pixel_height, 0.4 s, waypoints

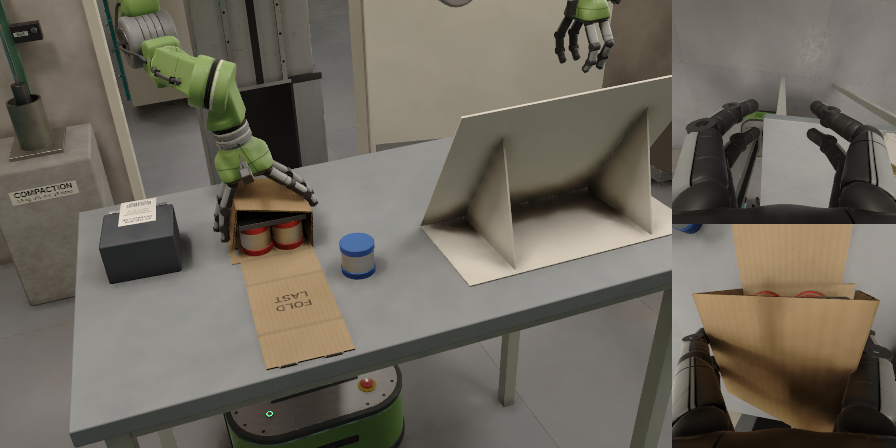R -168 587 1018, 20 98 5, -95 20 -24, 126, tips 18 -85 141, 18 78 145, -18 86 141, -18 -86 141. L 499 496 1443, 0 100 0, 38 0 -92, 57, tips 19 36 146, 18 -36 146, -18 -37 146, -18 37 146. Base. Camera 635, -4 52 86, 100 8 0

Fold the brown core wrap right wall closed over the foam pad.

R264217042501500498500t500514506i500494503m500496503r500515507 L580059140500500500499t500500500i500500500m500499500r500501500 B500500500
